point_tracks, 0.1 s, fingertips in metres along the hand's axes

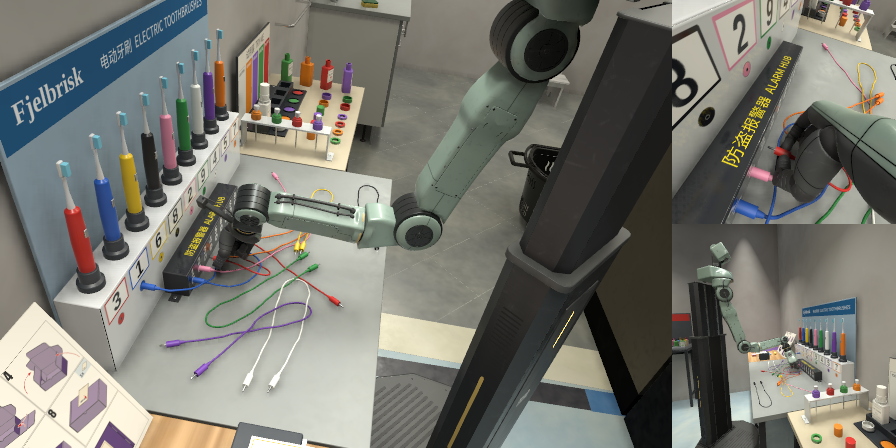R -281 95 1192, -48 80 35, 14 -32 94, 1, tips 22 40 128, 25 67 131, 8 54 76, -13 52 67. Base. Camera 844, 11 -79 -60
0: (240.1, 222.5, 1.150)
1: (217.9, 263.9, 1.182)
2: (221.1, 260.3, 1.202)
3 thumb: (0.022, 0.040, 0.128)
4 index: (0.025, 0.067, 0.131)
5 middle: (0.008, 0.054, 0.076)
6 ring: (-0.013, 0.052, 0.067)
base: (0.000, 0.000, 0.000)

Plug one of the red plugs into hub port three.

0: (236.7, 222.0, 1.150)
1: (214.7, 263.3, 1.183)
2: (217.7, 260.0, 1.202)
3 thumb: (0.023, 0.045, 0.126)
4 index: (0.026, 0.063, 0.128)
